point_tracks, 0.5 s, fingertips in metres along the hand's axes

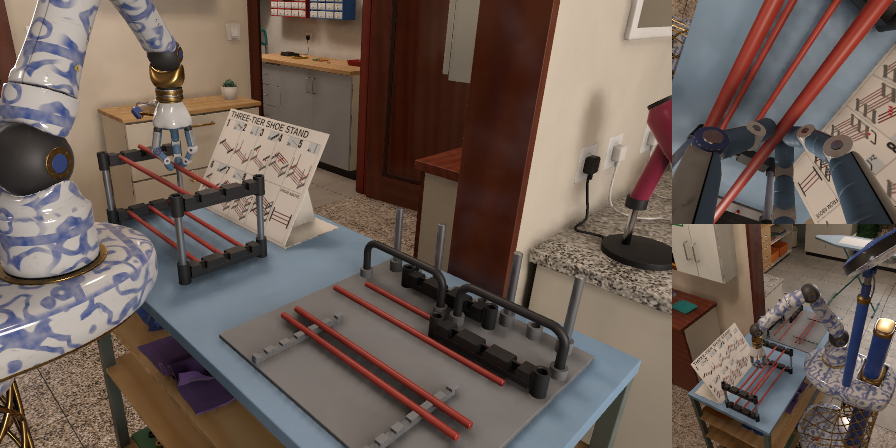R -381 -145 1238, -2 91 42, 70 -28 66, 6, tips 0 -17 146, 3 5 145, -8 5 143. Base. Camera 1366, 2 -92 -40
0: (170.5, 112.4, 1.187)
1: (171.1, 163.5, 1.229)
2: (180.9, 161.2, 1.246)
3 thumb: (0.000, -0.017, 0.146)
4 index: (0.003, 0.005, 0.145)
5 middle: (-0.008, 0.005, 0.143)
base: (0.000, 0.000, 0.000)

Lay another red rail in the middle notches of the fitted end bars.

0: (170.3, 117.0, 1.194)
1: (173.1, 167.7, 1.235)
2: (180.5, 165.9, 1.248)
3 thumb: (0.000, -0.003, 0.139)
4 index: (-0.010, -0.009, 0.134)
5 middle: (0.004, -0.002, 0.135)
